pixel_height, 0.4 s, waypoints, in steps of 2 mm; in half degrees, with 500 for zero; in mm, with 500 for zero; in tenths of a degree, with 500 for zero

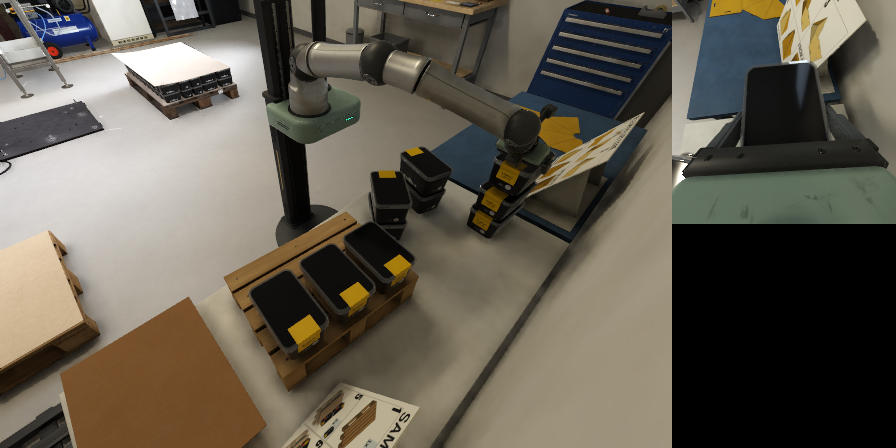R 530 487 711, 55 69 47, 65 0 -76, 109. Base. Camera 1484, 0 73 69, 100 0 0

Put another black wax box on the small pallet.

R523158500500500499481 B500500500
